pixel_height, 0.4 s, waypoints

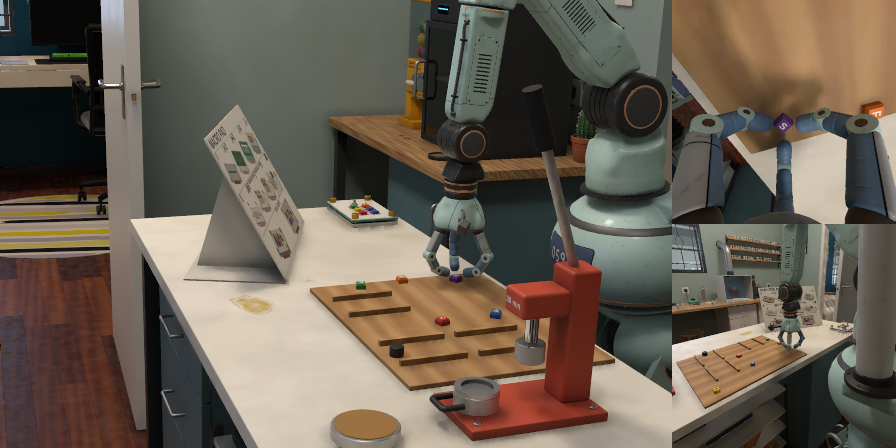R 235 569 1754, 0 100 0, -85 0 52, 29, tips 0 -22 133, 19 11 132, -19 11 132. Base. Camera 590, 1 26 96, 100 -2 0

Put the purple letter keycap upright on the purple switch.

R454279009500500500501t500499500i500500500m500500499
